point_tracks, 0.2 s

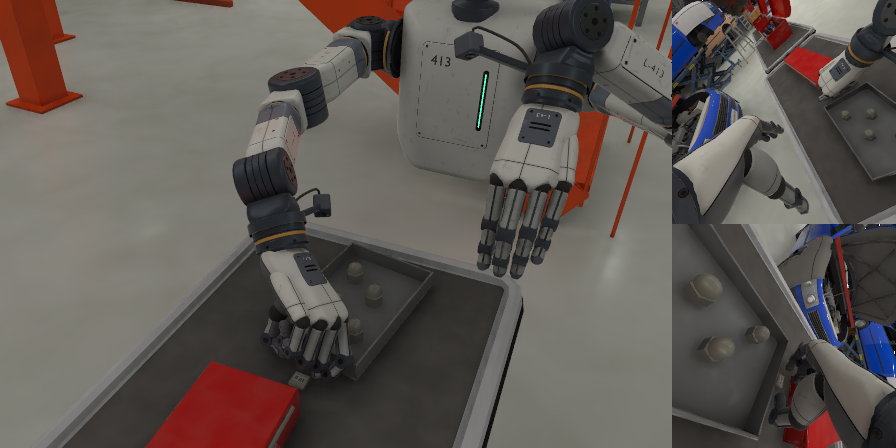R -44 166 649, -28 94 21, 79 35 -51, 22, tips 17 21 106, 17 72 107, 6 44 74, -10 41 66, -22 39 60. L 183 8 625, 0 83 56, 45 -50 74, 96, tips 15 12 123, 21 -106 124, 4 -106 125, -13 -107 122, -28 -104 102. Camera 1360, 0 -83 -56
0: (325.3, 272.1, 0.624)
1: (282.2, 360.4, 0.659)
2: (310.2, 378.3, 0.638)
3: (0.017, 0.021, 0.106)
4: (0.017, 0.072, 0.107)
5: (0.006, 0.044, 0.074)
6: (-0.010, 0.041, 0.066)
7: (-0.022, 0.039, 0.060)
10: (522.4, 129.6, 0.559)
11: (514.0, 205.6, 0.668)
12: (489.4, 259.5, 0.582)
13: (0.015, 0.012, 0.123)
14: (0.021, -0.106, 0.124)
15: (0.004, -0.106, 0.125)
16: (-0.013, -0.107, 0.122)
17: (-0.028, -0.104, 0.102)

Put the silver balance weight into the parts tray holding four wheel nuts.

0: (324.8, 276.0, 0.628)
1: (281.8, 363.2, 0.664)
2: (309.4, 381.3, 0.642)
4: (0.017, 0.073, 0.108)
10: (522.4, 129.7, 0.559)
11: (514.0, 205.7, 0.668)
12: (489.4, 259.7, 0.582)
